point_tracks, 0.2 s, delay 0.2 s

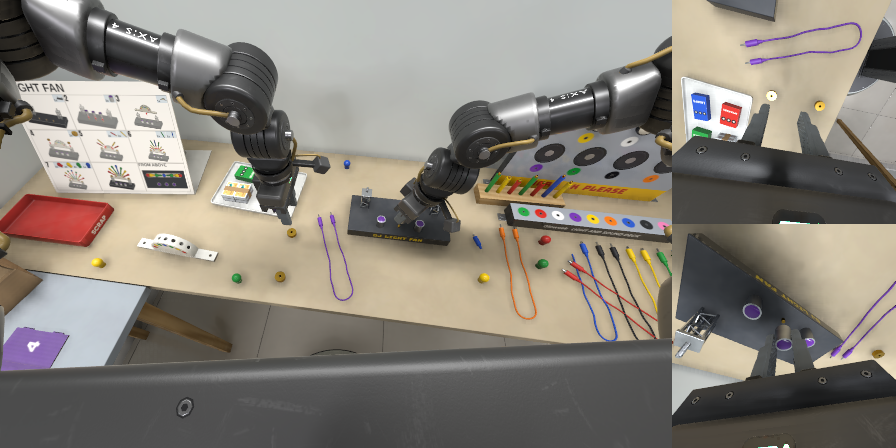R 170 -21 674, -17 35 92, -74 57 -36, 21. L -103 -29 587, 5 52 85, -15 85 -51, 40. Base. Camera 639, 0 -54 -84
0: (425.5, 192.7, 0.564)
1: (407.6, 210.0, 0.681)
2: (397.0, 219.1, 0.667)
10: (275.1, 172.6, 0.485)
11: (284.8, 221.3, 0.572)
12: (291.4, 198.7, 0.602)
base: (0.000, 0.000, 0.000)

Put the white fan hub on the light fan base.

0: (425.6, 192.7, 0.564)
1: (405.1, 212.3, 0.678)
2: (399.8, 216.8, 0.671)
10: (221.8, 176.6, 0.486)
11: (235.9, 225.4, 0.572)
12: (246.3, 203.3, 0.603)
